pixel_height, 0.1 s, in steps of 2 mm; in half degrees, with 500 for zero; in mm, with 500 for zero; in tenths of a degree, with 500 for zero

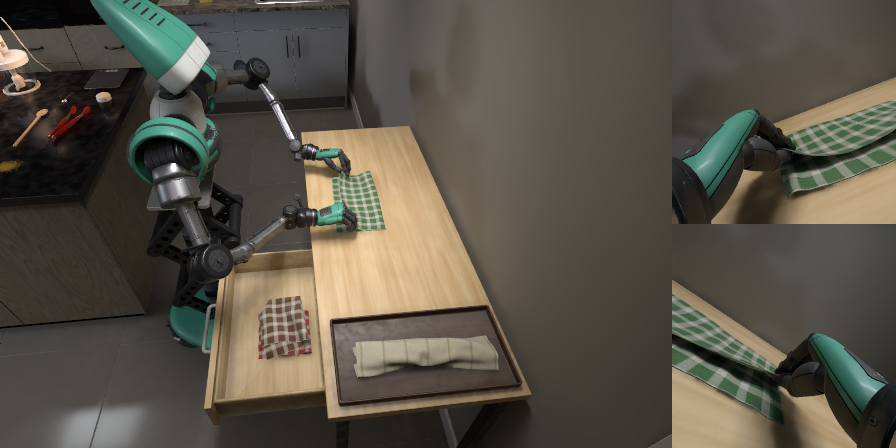R 57 971 994, 69 71 12, 71 -70 8, 0, tips 13 42 124, 20 51 126, 2 47 125, -13 47 121, -28 49 109. L 40 971 1270, 61 72 -34, -78 62 -8, 0, tips 15 -43 124, 25 -50 126, 5 -50 126, -12 -46 122, -28 -49 109. Base. Camera 1863, 0 70 71, 100 0 0

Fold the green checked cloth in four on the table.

R350221445501500499500t504526488i499483492m502493496r500501500l500500500 L344172445501500498500t503475488i495514494m500509495r500500500l500500500 B500500500
